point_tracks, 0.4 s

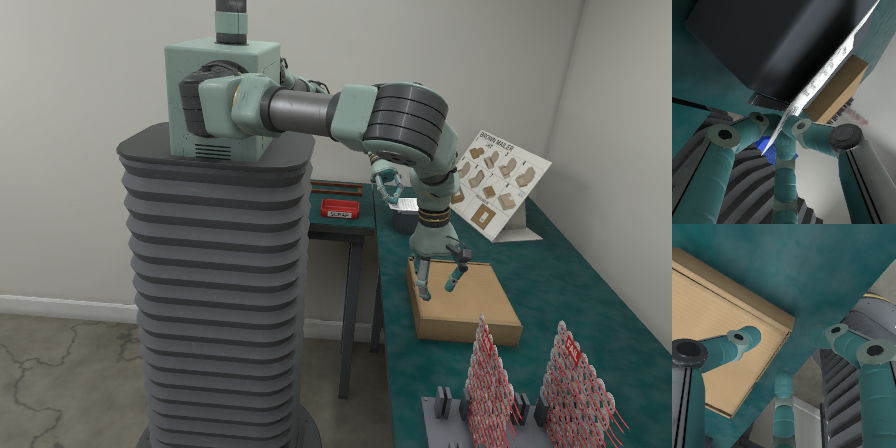R 199 126 1008, 8 89 46, -100 5 7, 46, tips 0 -31 147, 27 15 147, -27 15 147. L 183 -74 1608, 23 88 -43, 94 -31 -14, 0, tips 0 7 145, 7 -4 146, -8 -3 143. Base. Camera 661, 7 -91 -41
0: (433.0, 233.3, 0.953)
1: (448.5, 284.2, 1.006)
2: (415.9, 285.4, 1.011)
3: (0.000, -0.031, 0.147)
4: (0.027, 0.015, 0.147)
5: (-0.027, 0.015, 0.147)
10: (381.4, 169.8, 1.660)
11: (394.1, 199.4, 1.607)
12: (388.2, 201.4, 1.610)
13: (0.000, 0.007, 0.145)
14: (0.007, -0.004, 0.146)
15: (-0.008, -0.003, 0.143)
base: (0.000, 0.000, 0.000)

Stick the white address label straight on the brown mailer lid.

0: (442.2, 232.3, 0.957)
1: (457.1, 283.4, 1.009)
2: (424.6, 284.5, 1.013)
4: (0.027, 0.016, 0.147)
5: (-0.026, 0.015, 0.147)
10: (380.8, 153.6, 1.640)
11: (393.6, 183.2, 1.588)
12: (387.6, 185.2, 1.591)
13: (0.000, 0.001, 0.143)
14: (0.001, 0.000, 0.142)
15: (-0.004, -0.002, 0.142)
